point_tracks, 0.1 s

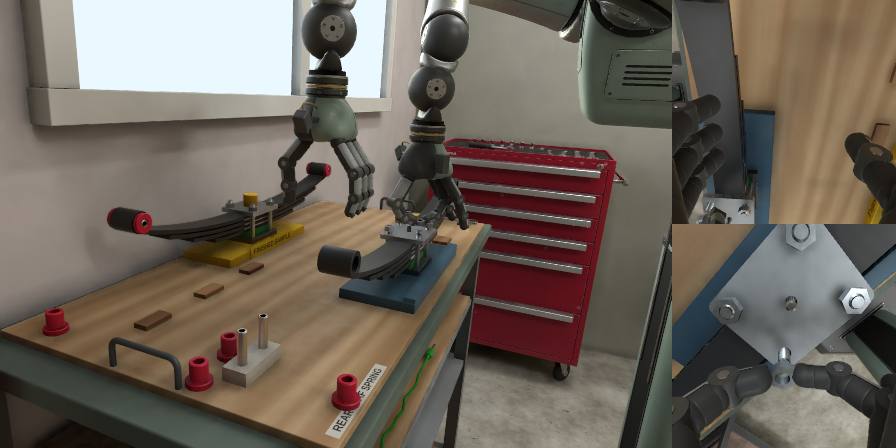R 149 0 876, -4 96 27, 90 -9 43, 13, tips 0 -17 129, 23 92 138, 0 13 130, -23 82 143. L -20 -38 732, -4 97 25, -91 -14 39, 93, tips 0 56 145, 23 -54 147, 0 -54 147, -23 -54 147. Base. Camera 343, 5 -96 -26
0: (424.4, 156.0, 0.843)
1: (410.8, 223.9, 0.869)
2: (426.0, 222.3, 0.883)
3: (0.000, -0.017, 0.129)
4: (0.023, 0.092, 0.138)
5: (0.000, 0.013, 0.130)
6: (-0.023, 0.082, 0.143)
10: (324.7, 115.0, 0.701)
11: (288.6, 192.7, 0.753)
12: (356.6, 202.0, 0.710)
13: (0.000, 0.056, 0.145)
14: (0.023, -0.054, 0.147)
15: (0.000, -0.054, 0.147)
16: (-0.023, -0.054, 0.147)
base: (0.000, 0.000, 0.000)

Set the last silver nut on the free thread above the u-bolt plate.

0: (424.2, 155.7, 0.845)
1: (413.7, 223.2, 0.873)
2: (423.0, 222.2, 0.882)
3: (0.000, -0.015, 0.128)
4: (0.023, 0.091, 0.139)
5: (0.000, 0.009, 0.128)
10: (324.8, 114.9, 0.702)
11: (288.5, 192.7, 0.754)
12: (357.0, 202.0, 0.710)
13: (0.000, 0.057, 0.145)
